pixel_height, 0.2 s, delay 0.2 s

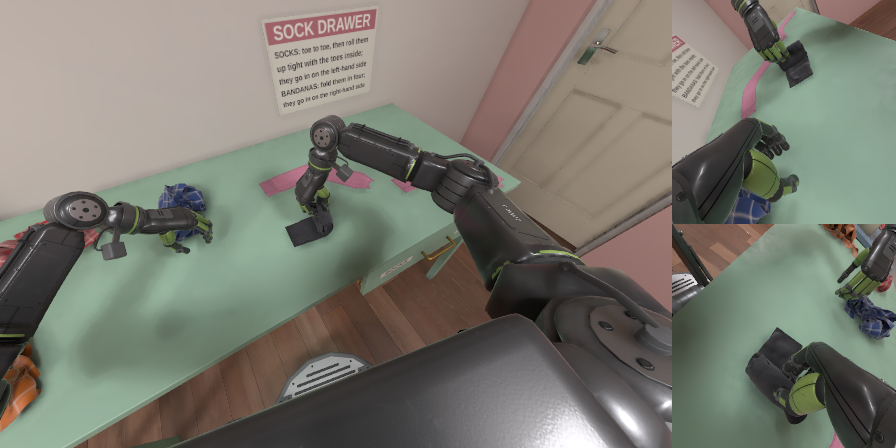R -40 483 428, 30 94 14, -86 33 -40, 6, tips 16 38 123, 20 61 126, 4 58 125, -13 54 122, -28 55 109. L -362 491 316, 0 100 1, -76 0 -65, 38, tips 15 -20 124, 21 -73 125, 4 -73 126, -12 -73 122, -28 -76 109. Base. Head -18 52. Camera 723, 0 79 61, 100 0 0

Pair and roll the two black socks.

R315211244513491476494t503531485i500479492m500490496r500498499l500499500 L195243232500500500501t500500500i500500500m500500499r500500500l500500500 B500500500
